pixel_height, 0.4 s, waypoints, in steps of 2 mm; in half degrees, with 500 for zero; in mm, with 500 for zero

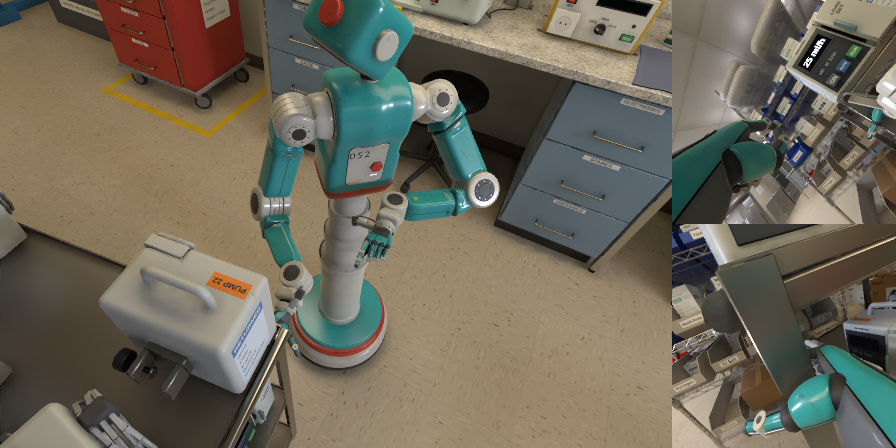R -75 738 284, 35 26 -90, -93 0 -36, 60, tips 10 -4 82, 14 66 83, 2 66 83, -8 66 80, -18 66 69. L 84 656 438, -29 54 -79, 23 84 50, 0, tips 22 -51 63, 19 -72 80, 3 -27 42, -6 -25 39, -15 -24 36. Camera 1563, 3 77 64, 100 -4 0

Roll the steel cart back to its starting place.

R279363411500499500501t500499500i500500499m500500500r500500499l500500500 L363266454t500500500i500500500m500500500r500500500l500500500
